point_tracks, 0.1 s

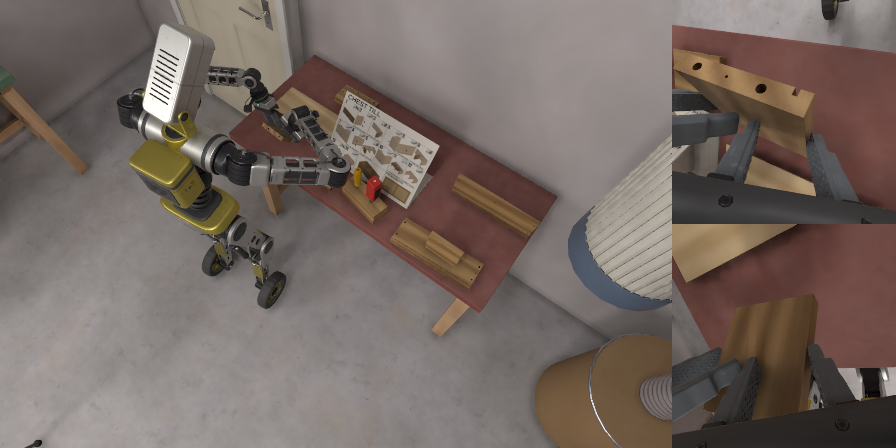R -189 -361 1786, -31 14 94, 66 75 10, 47. L -250 -410 1812, 33 66 67, -66 -35 66, 47. Base. Camera 1580, -2 -43 -90
0: (294.8, 123.0, 1.673)
1: (282.6, 127.0, 1.783)
2: (293.7, 139.8, 1.790)
10: (260.9, 97.5, 1.731)
11: (269.2, 121.0, 1.834)
12: (278.5, 124.3, 1.789)
base: (0.000, 0.000, 0.000)

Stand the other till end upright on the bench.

0: (294.0, 118.1, 1.682)
1: (278.4, 123.6, 1.783)
2: (288.4, 136.7, 1.791)
10: (261.1, 94.3, 1.734)
11: (266.8, 120.9, 1.827)
12: (276.5, 122.9, 1.784)
